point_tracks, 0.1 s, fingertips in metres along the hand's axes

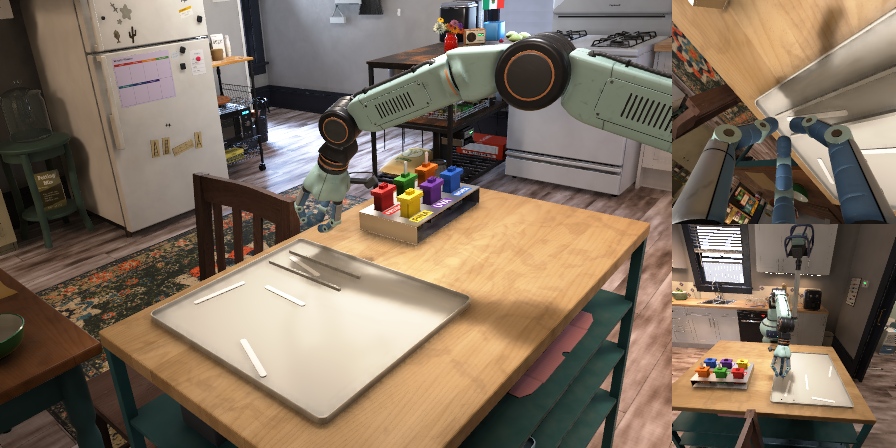R -39 -6 1213, -21 71 67, -33 59 -74, 16, tips 0 -16 147, 14 8 146, -14 8 146. Base. Camera 574, -6 -91 -40
0: (328.1, 176.3, 1.133)
1: (319.3, 215.2, 1.226)
2: (313.2, 225.2, 1.200)
3 thumb: (0.000, -0.016, 0.147)
4 index: (0.014, 0.008, 0.146)
5 middle: (-0.014, 0.008, 0.146)
base: (0.000, 0.000, 0.000)

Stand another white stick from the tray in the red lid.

0: (320.9, 184.0, 1.128)
1: (310.3, 221.0, 1.222)
2: (310.3, 233.2, 1.196)
